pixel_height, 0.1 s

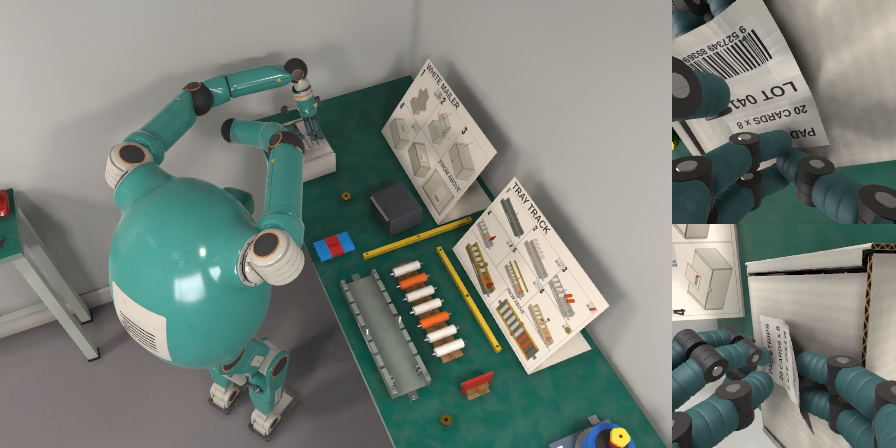R -153 1500 1409, 74 57 36, -53 82 -23, 14, tips 0 -15 146, 12 15 147, -12 16 147. L -90 1510 1443, 24 95 -20, 2 20 98, 0, tips 0 4 144, 12 -4 146, -12 -3 146. Base. Camera 1614, -2 81 59, 100 2 0

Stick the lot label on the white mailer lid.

R296140113500500500501t500501500i500500500m500502500 L316134099500500500500t500500501i500501500m500501500 B500500500
